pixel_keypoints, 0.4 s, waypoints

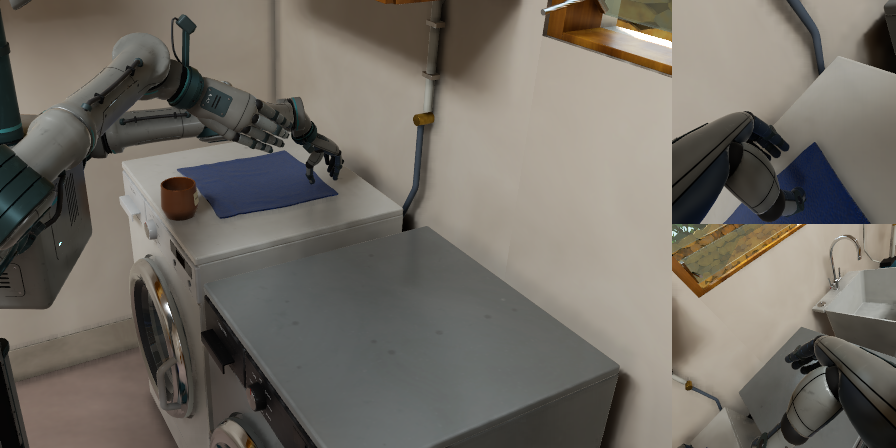R -130 -181 1218, 26 5 96, 86 44 -26, 93, tips 15 -10 122, 21 103 119, 4 105 123, -13 105 119, -28 101 98. L -32 -122 1931, -11 80 59, -87 22 -45, 50, tips 15 -15 122, 21 -80 123, 4 -80 123, -12 -81 120, -28 -82 106. Camera 1693, 3 -88 -47

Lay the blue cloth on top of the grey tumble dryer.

R391310500 L494383502475446501501438502t500500500i500500500m500500500r500500500l500500500
